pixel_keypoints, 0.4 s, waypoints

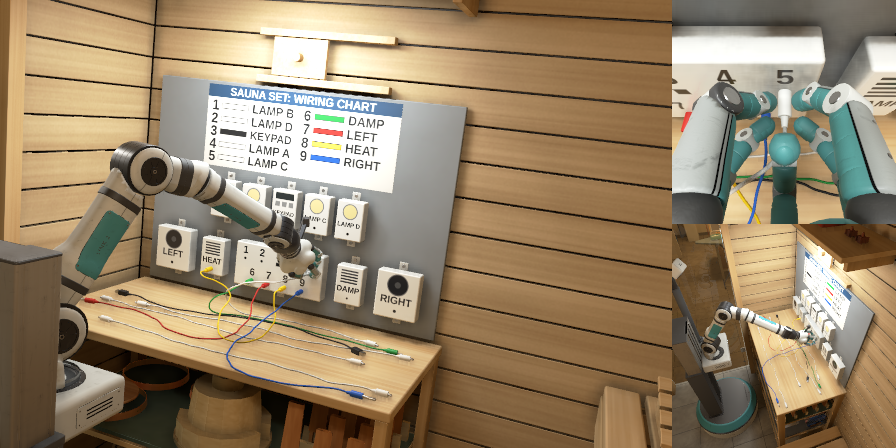R -82 132 1863, 24 45 86, 30 81 -51, 26, tips 0 -24 147, 24 -8 147, 11 14 146, 13 -17 93, -16 -6 146. Base. Camera 609, 11 -98 -17

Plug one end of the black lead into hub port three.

R456539494467558493470575495t500499501i500500500m499499500r500500500l500501501 B500500500
